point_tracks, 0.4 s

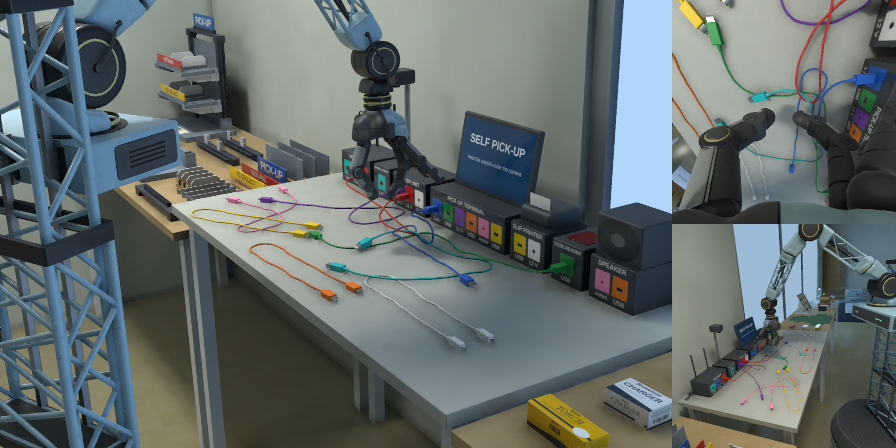R 100 -77 1964, 7 96 28, 92 -17 35, 23, tips 0 -24 176, 30 125 157, 0 22 178, -30 123 159. Base. Camera 705, -4 -94 -33
0: (378.3, 133.0, 1.930)
1: (372.3, 189.1, 1.956)
2: (390.3, 186.0, 1.971)
3: (0.000, -0.024, 0.176)
4: (0.030, 0.125, 0.157)
5: (0.000, 0.022, 0.178)
6: (-0.030, 0.123, 0.159)
base: (0.000, 0.000, 0.000)

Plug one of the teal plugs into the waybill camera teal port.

0: (372.7, 141.5, 1.918)
1: (363.5, 195.8, 1.959)
2: (382.6, 197.2, 1.944)
6: (-0.030, 0.125, 0.157)
